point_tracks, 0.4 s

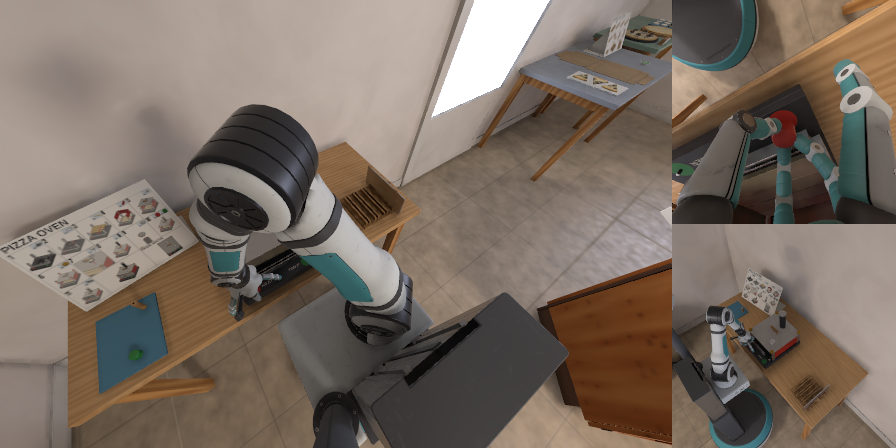R -289 220 773, -10 43 90, -65 -71 27, 23, tips 0 -18 145, 89 -29 145, 11 16 145, -12 16 145, -89 -29 145. Base. Camera 844, 0 -56 -83
0: (241.5, 279.5, 0.665)
1: (254.6, 291.5, 0.767)
2: (247.7, 281.9, 0.778)
3: (0.000, -0.018, 0.145)
4: (0.089, -0.029, 0.145)
5: (0.011, 0.016, 0.145)
6: (-0.012, 0.016, 0.145)
7: (-0.089, -0.029, 0.145)
base: (0.000, 0.000, 0.000)

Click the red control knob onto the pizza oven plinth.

0: (243.1, 281.1, 0.675)
1: (254.7, 291.1, 0.778)
2: (250.2, 284.8, 0.786)
3: (0.000, 0.006, 0.129)
4: (0.090, -0.029, 0.145)
5: (-0.003, -0.002, 0.131)
6: (0.002, -0.002, 0.132)
7: (-0.089, -0.029, 0.146)
